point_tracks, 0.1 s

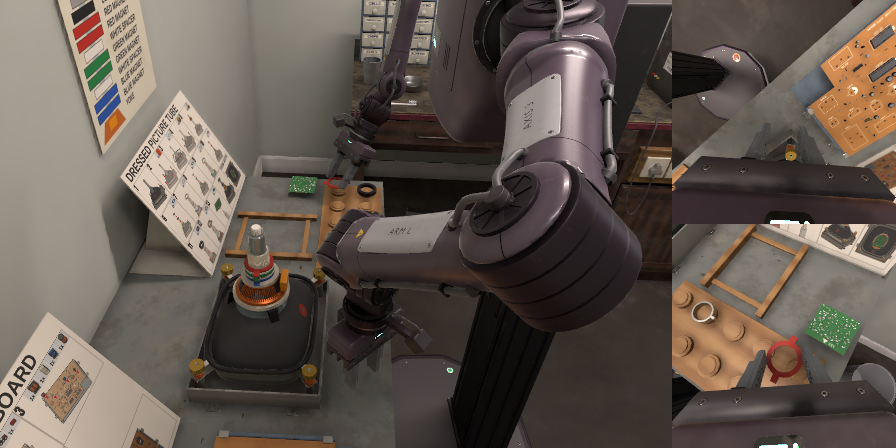R 3 -120 1398, -47 83 28, -54 -53 65, 50. L 41 228 806, -2 79 62, -74 41 -54, 38. Base. Camera 834, 2 -79 -61
0: (357.7, 139.0, 1.364)
1: (343.2, 184.6, 1.375)
2: (329.0, 172.2, 1.421)
10: (365.8, 318.0, 0.732)
11: (347.9, 380.8, 0.790)
12: (374.4, 360.0, 0.821)
base: (0.000, 0.000, 0.000)

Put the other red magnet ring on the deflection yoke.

0: (351.0, 134.6, 1.312)
1: (338.9, 182.4, 1.322)
2: (323.0, 172.2, 1.358)
10: (365.7, 318.3, 0.731)
11: (347.8, 381.0, 0.790)
12: (374.4, 360.1, 0.821)
